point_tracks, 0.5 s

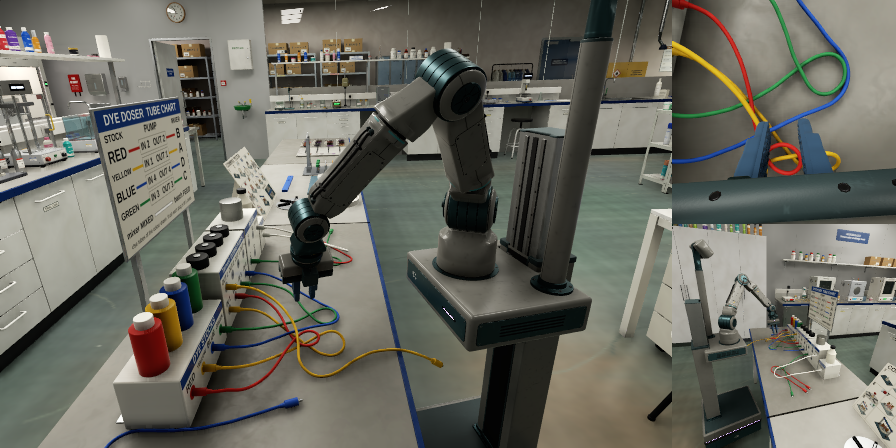R -74 162 917, -9 76 65, 95 -13 29, 25. Base. Camera 599, -3 -94 -35
0: (305.4, 256.5, 0.839)
1: (293.7, 294.6, 0.910)
2: (312.7, 291.0, 0.923)
base: (0.000, 0.000, 0.000)

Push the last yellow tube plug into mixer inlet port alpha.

0: (332.7, 272.3, 0.825)
1: (330.0, 308.4, 0.905)
2: (349.0, 311.4, 0.891)
